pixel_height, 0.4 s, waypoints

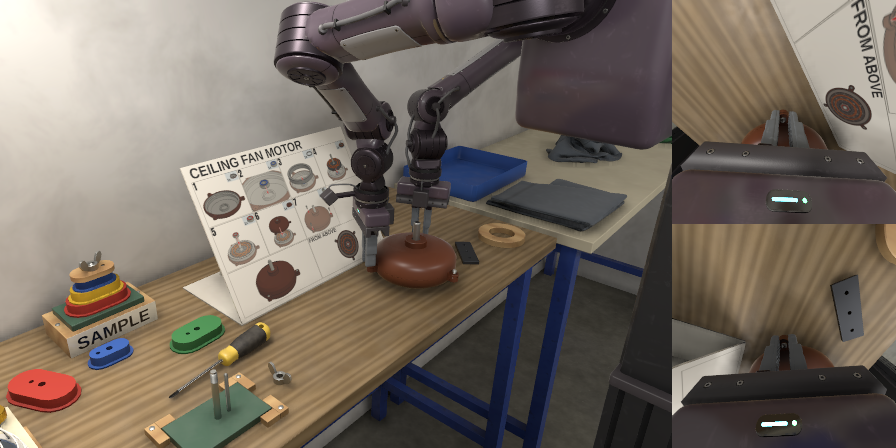R 194 526 1135, -1 100 0, 95 1 -30, 12. L 71 525 1005, 0 100 0, -21 0 98, 13. Base. Camera 577, 0 41 91, 100 -1 0

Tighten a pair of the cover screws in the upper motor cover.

R417231051501445499488 L368258050500444500487 B500500500
